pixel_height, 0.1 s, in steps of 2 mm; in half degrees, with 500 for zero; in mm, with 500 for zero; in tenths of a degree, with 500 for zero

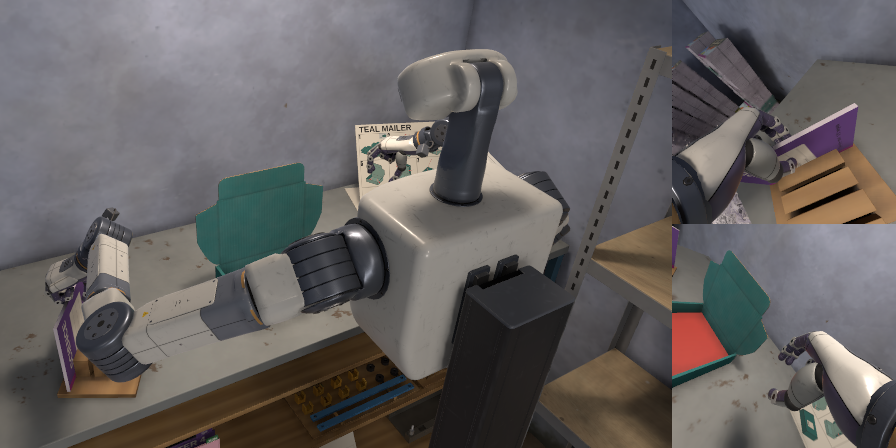R 183 768 1466, -23 96 13, -85 -27 45, 47, tips 15 16 125, 24 77 125, 7 78 126, -10 40 66, -21 39 59. L -502 908 1058, -1 98 17, 100 0 8, 24, tips 15 -26 124, 24 -65 125, 6 -64 125, -10 -40 66, -21 -39 60. Base. Camera 1923, 4 54 84, 100 -8 0

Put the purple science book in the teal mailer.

R381173578500500500501t500500500i500500500m500500500l500500500 L073296508500500500492t500496500i500505500m500505500l500500501 B500500500
